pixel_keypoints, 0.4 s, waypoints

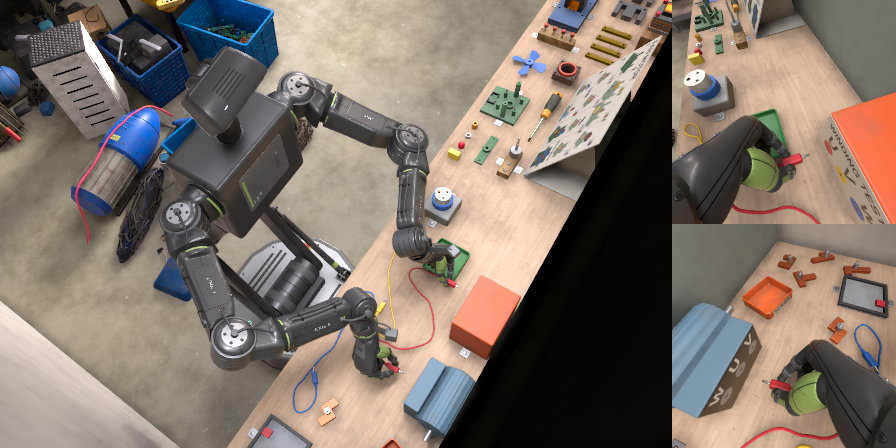R 136 351 1433, 64 37 67, -47 88 -3, 1, tips 16 35 124, 16 59 126, 6 44 64, -10 43 57, -22 41 52. L 290 144 1521, 27 82 51, -52 57 -64, 2, tips 15 -35 124, 16 -58 125, 7 -45 64, -10 -42 57, -21 -41 52. Base. Camera 1492, -10 -48 -87

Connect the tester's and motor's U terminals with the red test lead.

R525696502556709500553717501t501507498i501493498m500500500r500500500l501499501 L602528502610586503612580500t501493498i501507498m500500501r500499500l500500500 B500500500
